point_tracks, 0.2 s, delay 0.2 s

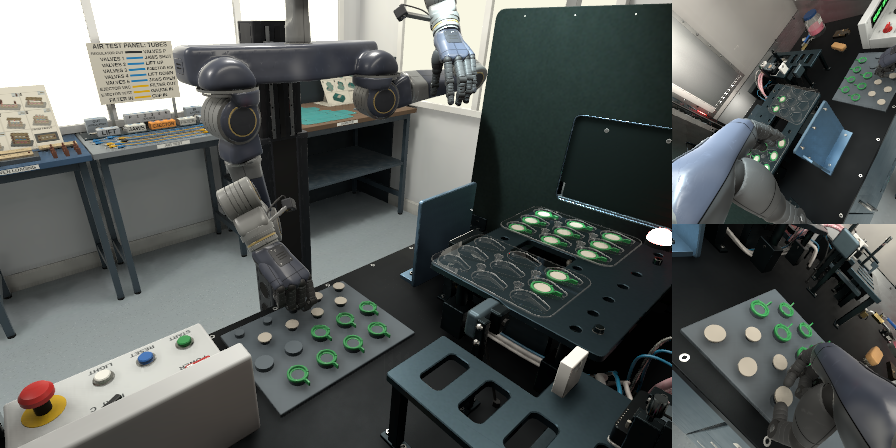R -83 165 806, 0 90 44, 78 28 -56, 10, tips 17 28 107, 18 63 108, 6 43 71, -10 40 63, -21 39 57. L 246 -295 932, 1 90 44, -16 -44 89, 96, tips 15 12 123, 21 -106 124, 4 -106 125, -13 -107 122, -28 -104 102. Base. Camera 1323, 0 -90 -44
0: (289.8, 253.9, 0.752)
1: (287.6, 303.2, 0.814)
2: (298.6, 309.1, 0.797)
3: (0.017, 0.028, 0.107)
4: (0.018, 0.063, 0.108)
5: (0.006, 0.043, 0.071)
6: (-0.010, 0.040, 0.063)
7: (-0.021, 0.039, 0.057)
10: (448.4, 36.4, 0.879)
11: (432.9, 90.3, 0.983)
12: (452.8, 98.3, 0.881)
13: (0.015, 0.012, 0.123)
14: (0.021, -0.106, 0.124)
15: (0.004, -0.106, 0.125)
16: (-0.013, -0.107, 0.122)
17: (-0.028, -0.104, 0.102)
base: (0.000, 0.000, 0.000)

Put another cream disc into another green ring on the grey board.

0: (306.7, 262.3, 0.707)
1: (304.4, 315.5, 0.765)
2: (313.3, 319.0, 0.756)
3: (0.018, 0.032, 0.105)
4: (0.019, 0.058, 0.106)
5: (0.006, 0.043, 0.067)
6: (-0.010, 0.040, 0.059)
7: (-0.021, 0.039, 0.055)
10: (448.1, 36.3, 0.878)
11: (432.6, 90.2, 0.983)
12: (452.4, 98.2, 0.880)
